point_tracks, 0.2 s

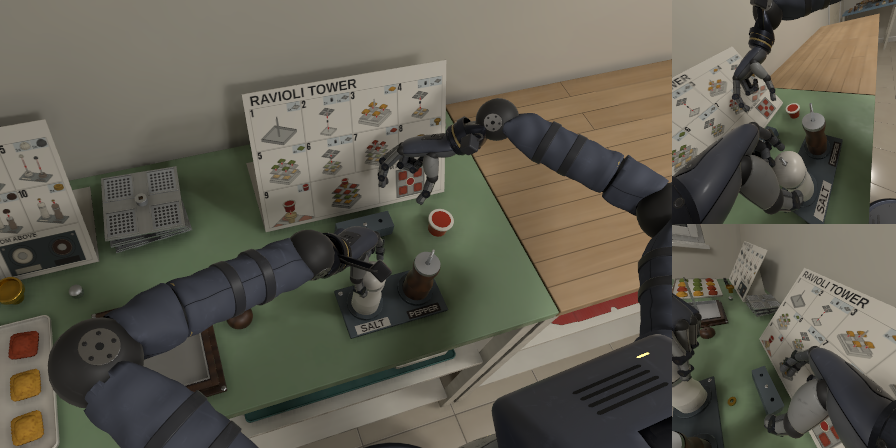R 131 -69 1065, -28 79 54, -87 -45 20, 64, tips 15 7 124, 24 86 125, 7 86 125, -10 40 66, -21 40 60. L 63 87 971, 23 61 75, -42 76 -49, 42, tips 15 -7 124, 15 -86 126, 6 -43 73, -10 -40 64, -22 -39 57. Base. Camera 1015, 7 -52 -85
0: (424.3, 133.9, 1.001)
1: (421.0, 197.2, 1.057)
2: (382.6, 178.6, 1.074)
3: (0.015, 0.007, 0.124)
4: (0.024, 0.086, 0.125)
5: (0.007, 0.086, 0.125)
6: (-0.010, 0.040, 0.066)
7: (-0.021, 0.040, 0.060)
10: (356.8, 231.5, 0.881)
11: (363.6, 286.1, 0.956)
12: (376.9, 258.0, 0.986)
13: (0.015, -0.007, 0.124)
14: (0.015, -0.086, 0.126)
15: (0.006, -0.043, 0.073)
16: (-0.010, -0.040, 0.064)
17: (-0.022, -0.039, 0.057)
base: (0.000, 0.000, 0.000)

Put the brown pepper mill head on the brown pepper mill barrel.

0: (424.3, 133.8, 1.000)
1: (420.9, 197.1, 1.056)
2: (382.5, 178.5, 1.073)
4: (0.023, 0.086, 0.125)
7: (-0.022, 0.040, 0.059)
10: (352.5, 225.3, 0.872)
11: (359.7, 280.8, 0.947)
12: (373.2, 252.7, 0.978)
14: (0.015, -0.087, 0.126)
15: (0.006, -0.043, 0.074)
16: (-0.010, -0.040, 0.066)
17: (-0.021, -0.039, 0.059)
